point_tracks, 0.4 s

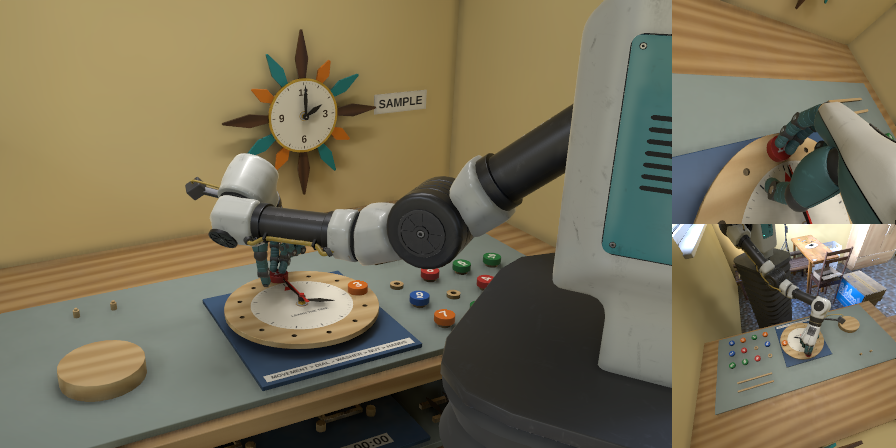R -108 81 1218, -1 92 38, 32 -36 87, 35, tips 14 21 124, 23 71 125, 6 71 124, -10 41 66, -22 39 60. Base. Camera 590, 0 -93 -37
0: (269.1, 204.8, 1.171)
1: (264.5, 277.7, 1.193)
2: (277.6, 264.1, 1.242)
3: (0.014, 0.021, 0.124)
4: (0.023, 0.071, 0.125)
5: (0.006, 0.071, 0.124)
6: (-0.010, 0.041, 0.066)
7: (-0.022, 0.039, 0.060)
base: (0.000, 0.000, 0.000)

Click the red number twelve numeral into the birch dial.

0: (268.7, 201.2, 1.170)
1: (263.7, 275.1, 1.187)
2: (277.9, 261.0, 1.240)
3: (0.015, 0.021, 0.124)
4: (0.024, 0.075, 0.125)
5: (0.006, 0.075, 0.126)
7: (-0.021, 0.039, 0.059)
